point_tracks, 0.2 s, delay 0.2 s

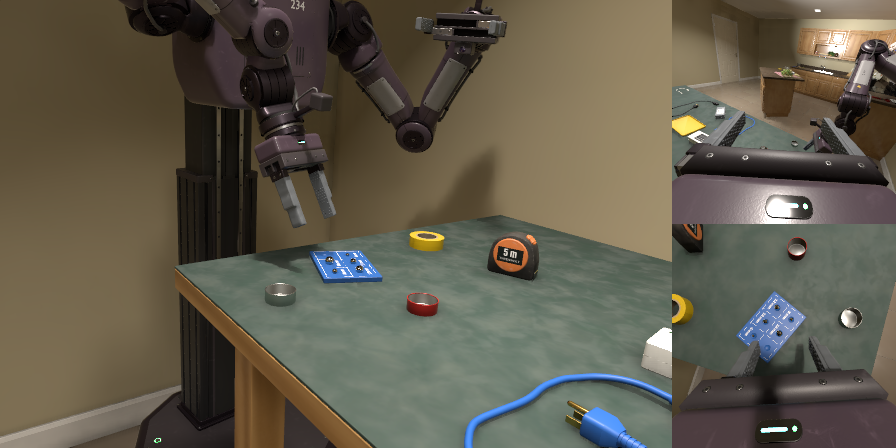R -35 -15 784, 34 94 -1, -54 18 -82, 70. L 198 -327 852, -42 28 -86, -90 -20 38, 110. Camera 1135, 6 -96 -26
0: (285.8, 139.0, 0.786)
1: (328.6, 208.4, 0.821)
2: (294.4, 218.3, 0.747)
10: (469.2, 28.2, 0.955)
11: (416.9, 23.0, 0.876)
12: (495.1, 27.0, 0.827)

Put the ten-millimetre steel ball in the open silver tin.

0: (286.9, 140.9, 0.789)
1: (329.7, 209.8, 0.825)
2: (295.8, 219.9, 0.751)
10: (468.4, 27.9, 0.955)
11: (416.0, 22.8, 0.876)
12: (494.2, 26.7, 0.827)
